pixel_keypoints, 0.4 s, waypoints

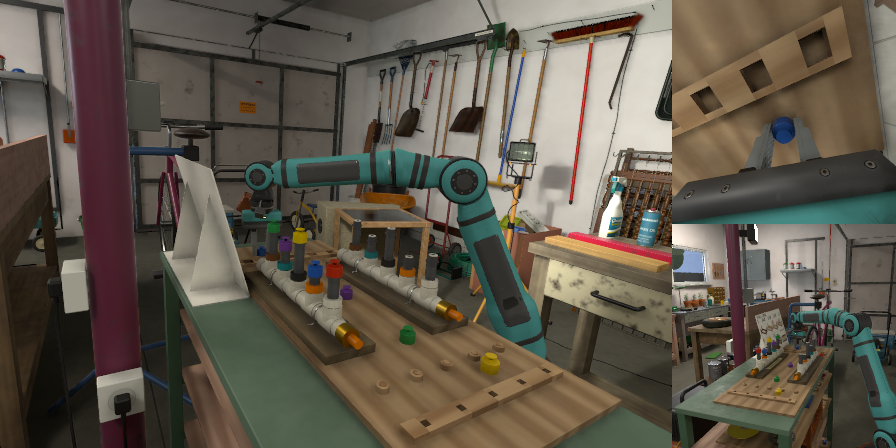R -223 79 1182, -5 97 22, -94 3 -34, 28. Camera 376, 6 -97 -22

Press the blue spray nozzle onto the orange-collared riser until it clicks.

R426469494429529490423529498
